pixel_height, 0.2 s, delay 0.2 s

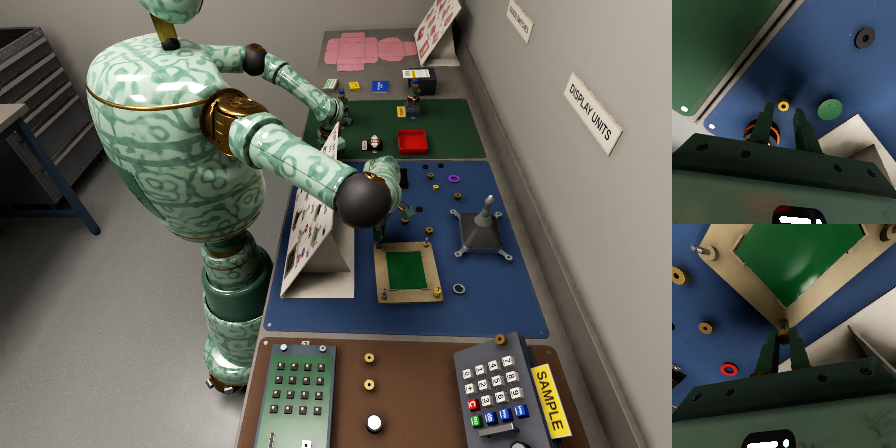R 78 782 721, 0 100 0, -51 0 -86, 15. L -52 809 1078, 0 100 0, 50 0 -87, 28. Base. Camera 848, -4 71 70, 100 5 0

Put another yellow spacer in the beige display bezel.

R378235057500500500495 L332164039 B500500500
